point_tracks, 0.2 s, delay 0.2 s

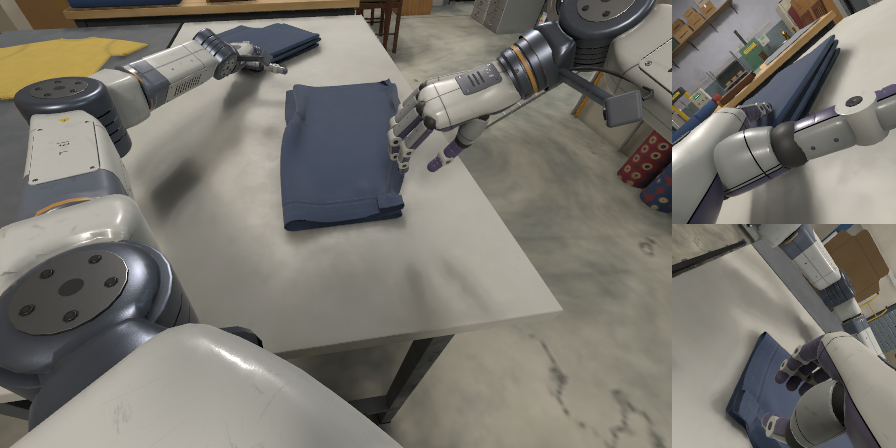R 116 -85 424, -24 52 82, -96 0 -28, 32, tips 15 23 124, 21 70 126, 4 71 125, -12 71 122, -28 73 109. L -229 -399 844, 2 25 97, -5 97 -25, 96, tips 122 -3 33, 25 -134 107, 3 -141 113, -16 -134 108, -35 -118 92. Base. Head 41 49. Camera 370, 0 -66 -75
0: (471.0, 84.5, 0.326)
1: (435.1, 162.8, 0.432)
2: (401.9, 160.5, 0.417)
3: (0.015, 0.023, 0.124)
4: (0.021, 0.070, 0.126)
5: (0.004, 0.071, 0.125)
6: (-0.012, 0.071, 0.122)
7: (-0.028, 0.073, 0.109)
10: (237.7, 42.6, 0.728)
11: (249.4, 96.5, 0.829)
12: (254.2, 60.9, 0.859)
13: (0.122, -0.003, 0.033)
14: (0.025, -0.134, 0.107)
15: (0.003, -0.141, 0.113)
16: (-0.016, -0.134, 0.108)
17: (-0.035, -0.118, 0.092)
base: (0.000, 0.000, 0.000)
head: (0.721, 0.849)

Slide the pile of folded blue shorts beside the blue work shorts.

0: (469.5, 84.3, 0.328)
1: (434.5, 162.6, 0.433)
2: (400.8, 160.3, 0.418)
6: (-0.013, 0.071, 0.122)
10: (220.5, 47.0, 0.727)
11: (234.3, 101.2, 0.826)
12: (239.1, 66.1, 0.859)
13: (0.122, 0.000, 0.031)
14: (0.026, -0.138, 0.104)
15: (-0.001, -0.128, 0.121)
16: (-0.017, -0.134, 0.108)
